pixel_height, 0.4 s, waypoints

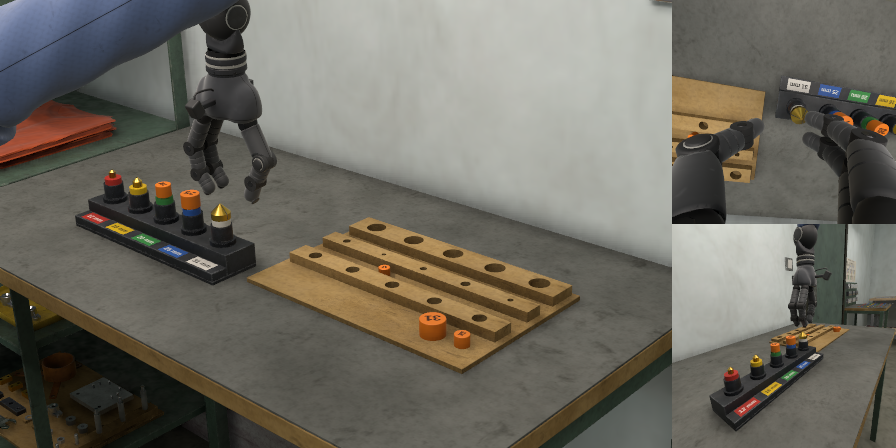R -183 607 1588, -3 100 3, -79 -4 62, 52, tips 0 -38 176, 15 37 178, -15 37 178. Camera 751, -2 39 92, 100 4 0

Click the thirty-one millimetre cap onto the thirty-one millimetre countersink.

R314207145500480499501t500499500i500500500m500500500
